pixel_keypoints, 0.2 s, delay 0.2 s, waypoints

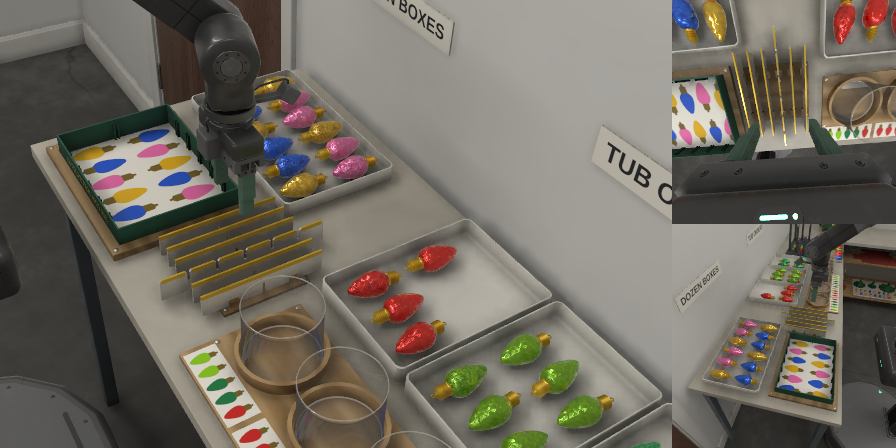R -148 -49 1247, -4 76 65, 53 57 -63, 70. Base. Camera 1722, 4 -75 -66

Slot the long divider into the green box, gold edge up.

R404401545400484530413508555 B500501500
